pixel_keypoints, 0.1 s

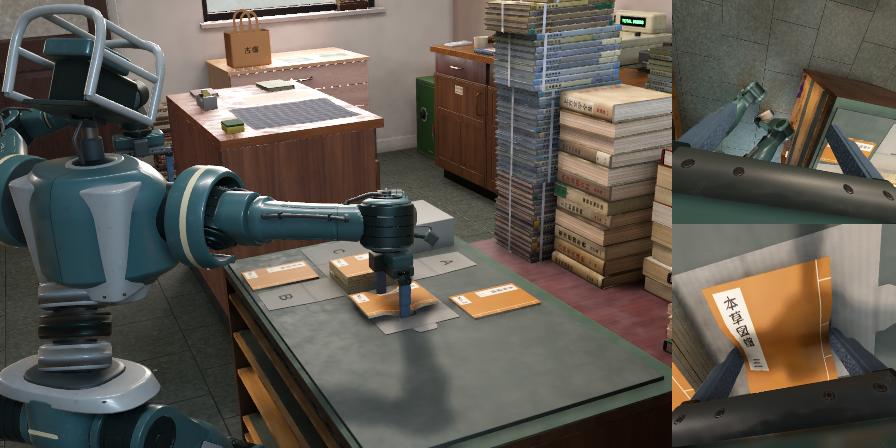R 118 159 1608, 5 94 34, 36 30 -88, 103. L -442 -90 1792, 5 94 34, 93 -16 32, 110. Base. Camera 726, -5 -94 -34

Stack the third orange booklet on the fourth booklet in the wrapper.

R554523497543589496567620499 B500500500
